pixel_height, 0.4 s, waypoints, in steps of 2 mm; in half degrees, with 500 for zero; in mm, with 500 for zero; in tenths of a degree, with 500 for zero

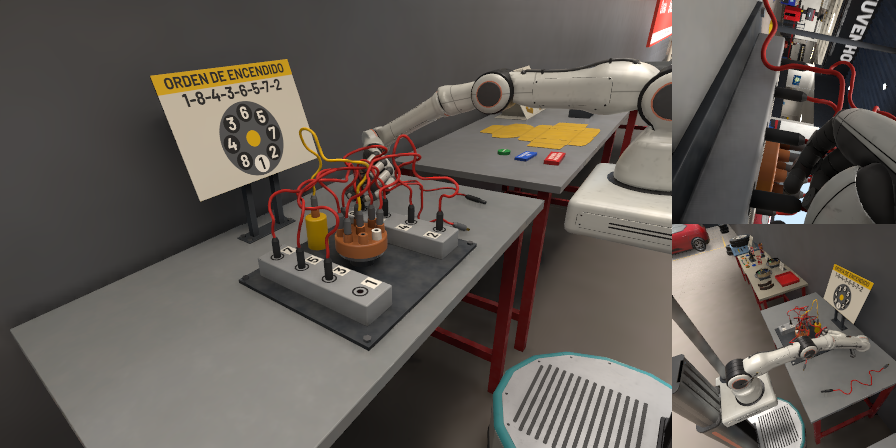R 28 414 1030, -66 40 -63, 61 -21 -77, 17, tips 25 40 155, 24 94 156, 9 62 106, -14 58 92, -31 56 82. Base. Camera 1328, -3 43 90, 100 7 0

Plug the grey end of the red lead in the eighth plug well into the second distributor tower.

R362193461500499500499t500501500i499499500m500501500r500500502l501499503 B500500500
